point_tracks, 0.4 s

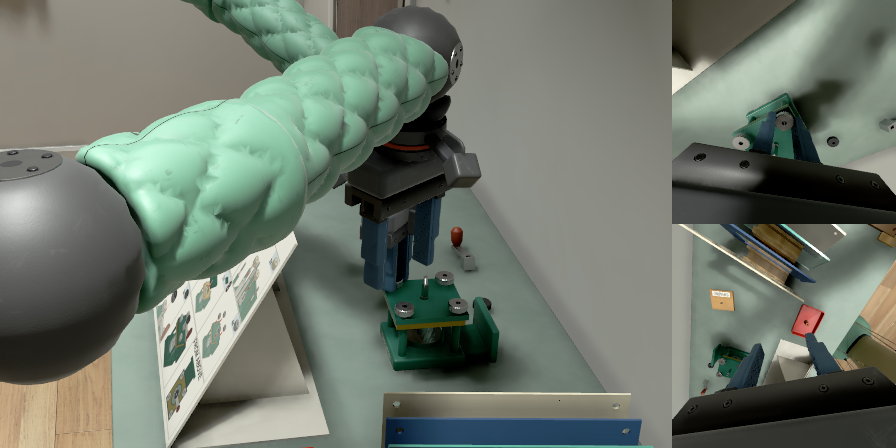R 61 37 1079, -3 88 47, -72 31 -63, 58. L 77 69 1483, -2 89 46, 54 -38 75, 23. Camera 845, 2 -89 -46
0: (405.4, 147.4, 1.023)
1: (425.6, 248.3, 1.103)
2: (370.1, 275.2, 1.054)
10: (397.6, 194.0, 1.428)
11: (401.6, 268.7, 1.499)
12: (385.2, 282.3, 1.467)

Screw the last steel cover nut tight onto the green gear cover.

0: (404.8, 147.1, 1.023)
1: (425.0, 248.1, 1.103)
2: (369.6, 275.1, 1.054)
10: (396.5, 193.5, 1.428)
11: (406.2, 274.5, 1.485)
12: (378.0, 275.0, 1.483)
